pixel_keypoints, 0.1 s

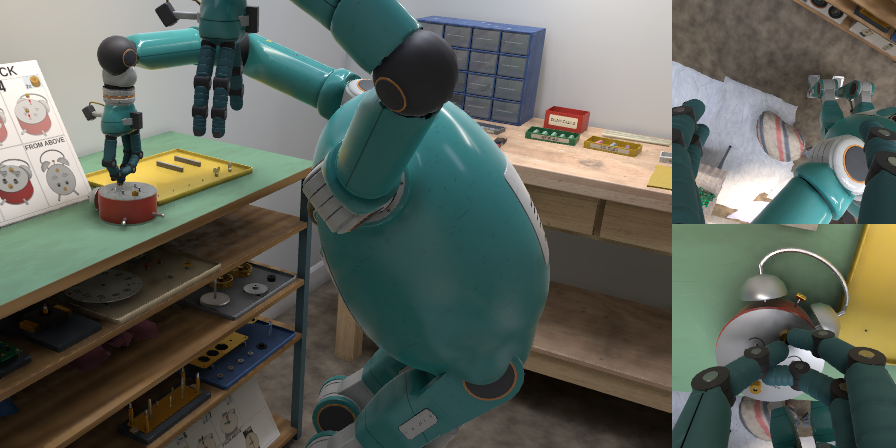R -417 -93 1539, -6 93 36, 34 -32 88, 0, tips 0 -5 143, 12 11 144, -12 -11 127. L -143 -144 1005, -6 93 36, 11 -35 93, 126, tips 0 75 145, 12 -74 147, -12 -74 147. Base. Camera 559, 6 -93 -36

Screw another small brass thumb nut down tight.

R284339499282432498290426501t500526481i500474486m500496497 L388187500 B500500500
